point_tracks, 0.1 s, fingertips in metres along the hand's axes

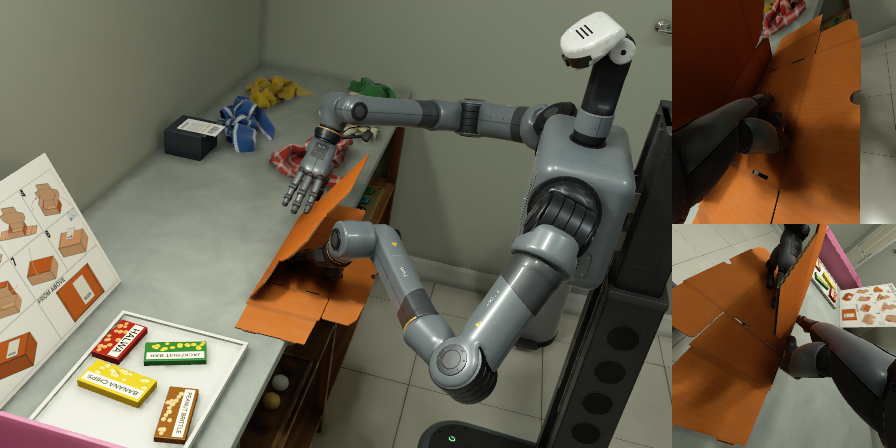R -55 -70 1788, -22 76 61, -33 53 -78, 52, tips 35 82 91, 34 147 91, 6 153 101, -22 144 97. L -24 141 1600, -12 86 50, 45 50 -74, 51, tips 35 -82 91, 33 -142 97, 6 -155 99, -22 -145 96. Base. Camera 1723, 11 -86 -51
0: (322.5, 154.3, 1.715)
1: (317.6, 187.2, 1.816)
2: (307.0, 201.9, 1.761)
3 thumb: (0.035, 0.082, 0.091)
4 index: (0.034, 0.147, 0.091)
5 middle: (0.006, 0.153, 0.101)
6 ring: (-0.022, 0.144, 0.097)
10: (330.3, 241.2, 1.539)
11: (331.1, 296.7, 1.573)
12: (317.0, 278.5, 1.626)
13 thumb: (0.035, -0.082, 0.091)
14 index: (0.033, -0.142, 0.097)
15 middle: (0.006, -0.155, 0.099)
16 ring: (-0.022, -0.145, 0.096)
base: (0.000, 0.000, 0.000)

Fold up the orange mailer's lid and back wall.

0: (320.2, 163.2, 1.723)
1: (321.4, 195.3, 1.825)
2: (309.4, 210.9, 1.773)
10: (329.3, 244.8, 1.547)
11: (330.5, 299.1, 1.581)
12: (319.6, 285.9, 1.624)
14 index: (0.033, -0.141, 0.098)
15 middle: (0.006, -0.142, 0.113)
16 ring: (-0.022, -0.144, 0.097)
